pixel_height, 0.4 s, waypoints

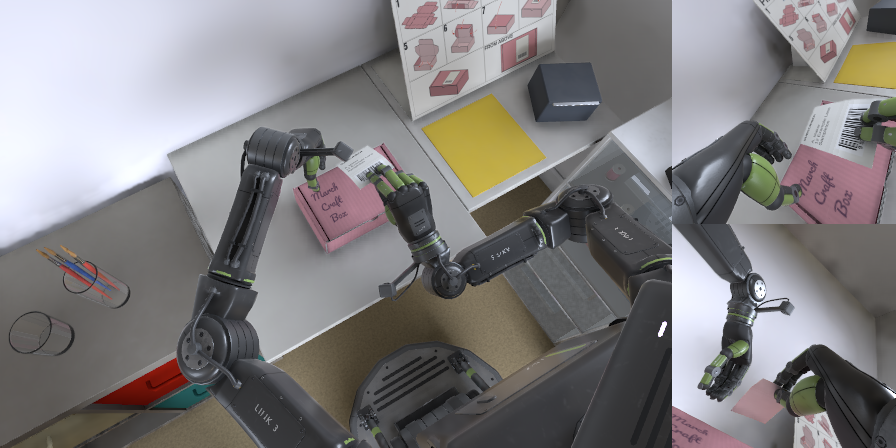R 57 740 399, -47 25 85, -13 -97 21, 0, tips 15 40 124, 24 50 125, 6 53 124, -10 43 56, -22 42 51. L -54 786 437, 15 98 -12, -10 -11 -99, 38, tips 15 -12 124, 21 -63 125, 4 -68 125, -12 -70 122, -28 -102 104. Base. Camera 903, -2 92 38, 100 2 0

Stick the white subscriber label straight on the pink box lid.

R375176162500500500501t502508497i499494498m500496498r500500500l501500500 L317170117500500500493t500500500i500508500m500508500r500508500l500498500 B500500500
